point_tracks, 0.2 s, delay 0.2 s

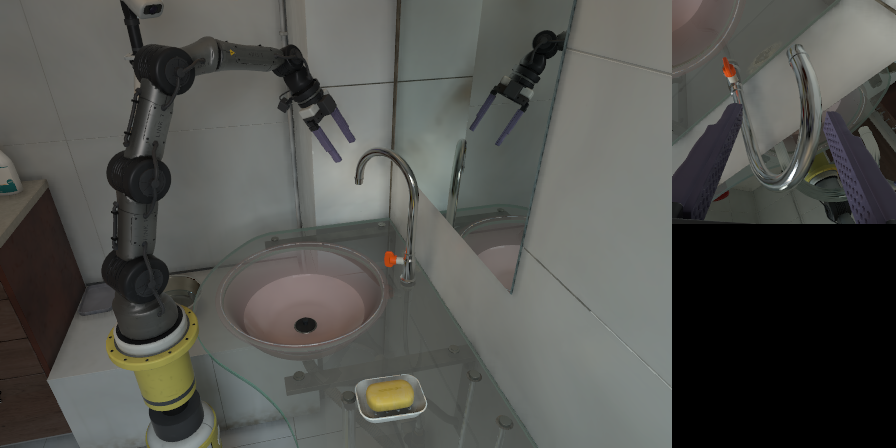R 18 -185 1098, 52 69 50, 45 -72 53, 64. Camera 1516, -2 -86 -50
0: (315.5, 105.5, 1.038)
1: (334.6, 157.6, 1.076)
2: (350.1, 135.6, 1.120)

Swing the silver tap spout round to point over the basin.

0: (337.2, 112.9, 1.058)
1: (359.8, 160.9, 1.098)
2: (371.3, 140.0, 1.136)
